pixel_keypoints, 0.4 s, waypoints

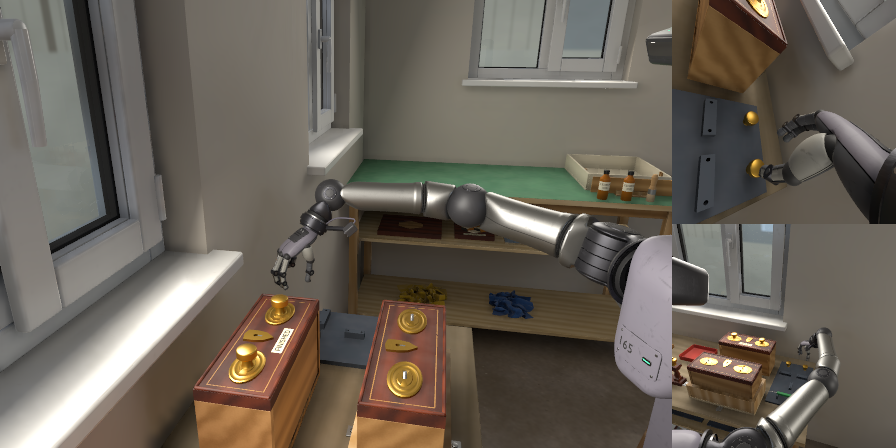R -87 123 1104, 0 94 33, -85 17 -49, 45, tips 12 10 105, 20 68 105, 6 69 105, -8 34 55. Base. Camera 603, 0 -94 -34

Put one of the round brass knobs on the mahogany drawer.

R454539536471607533441617536t500500500i500500500m500500500r500500500 B500500500
